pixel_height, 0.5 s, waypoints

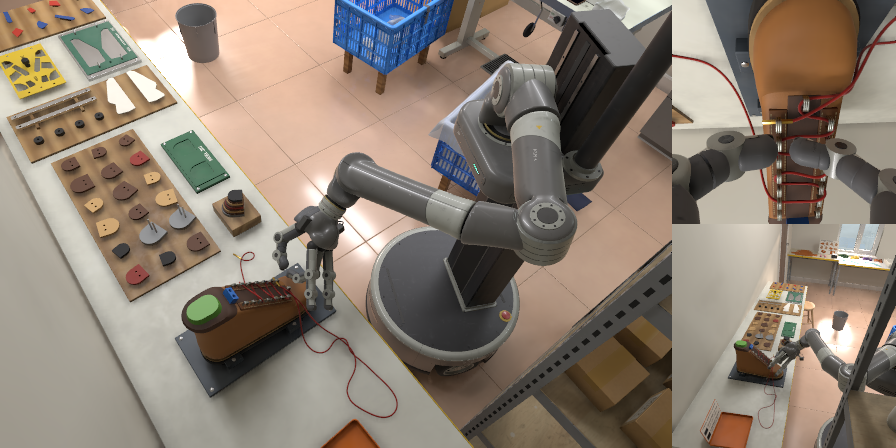R -66 998 550, -54 68 -50, 62 -9 -78, 8, tips 0 -17 158, 30 125 157, 0 15 160, -30 122 159. Base. Camera 1128, 4 82 57, 100 -5 0

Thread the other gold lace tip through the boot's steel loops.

R282268128555421541501t500500500i500500501m500500500r500503497 B500500500
